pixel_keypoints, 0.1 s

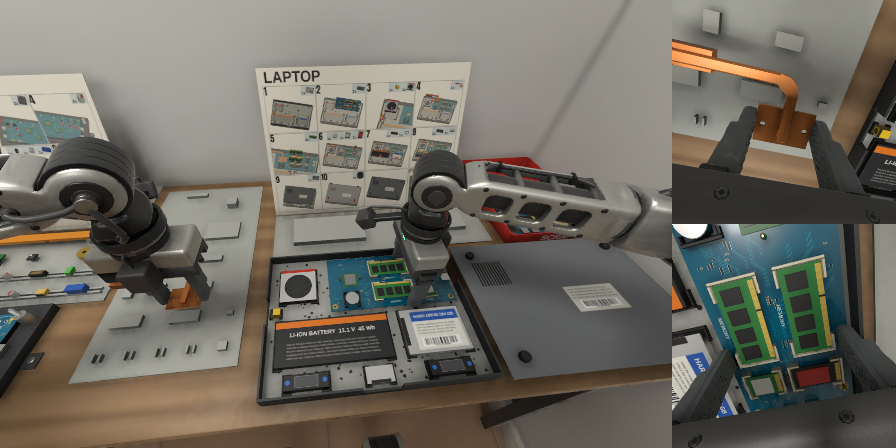R 128 92 486, 0 70 71, -10 -71 70, 90. L -228 103 399, 0 70 72, 99 -7 7, 48. Base. Head -6 46. Camera 441, 0 -70 -72

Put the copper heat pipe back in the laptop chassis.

R590491460582605467564526470 L306523499369598499326605500 B500500500 E500500
